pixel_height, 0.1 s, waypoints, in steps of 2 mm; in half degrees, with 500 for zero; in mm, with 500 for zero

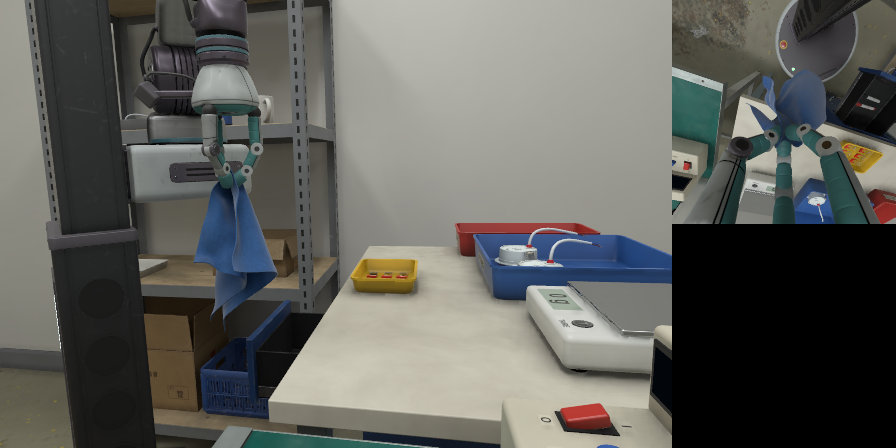R -127 18 535, 0 100 0, 36 0 93, 0, tips 0 -6 123, 7 4 123, -4 2 122. Camera 987, 0 14 99, 100 3 0

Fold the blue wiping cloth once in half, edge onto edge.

R236255437500493500545t500530475i465481463m532482463
